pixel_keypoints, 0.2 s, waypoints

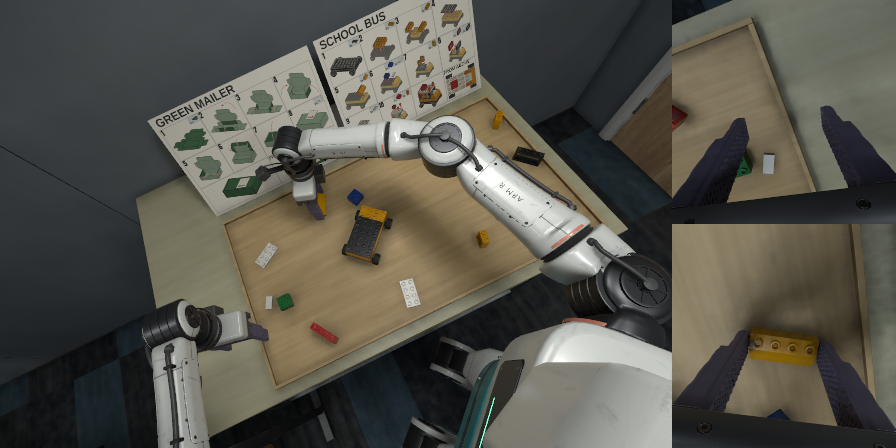R -46 -56 906, 18 39 90, -6 -91 41, 69. L -195 249 723, 17 39 90, -96 27 6, 73. Base. Camera 811, -17 -39 -90

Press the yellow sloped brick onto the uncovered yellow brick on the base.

R471435502483490502481447502 L382663500 B500500500
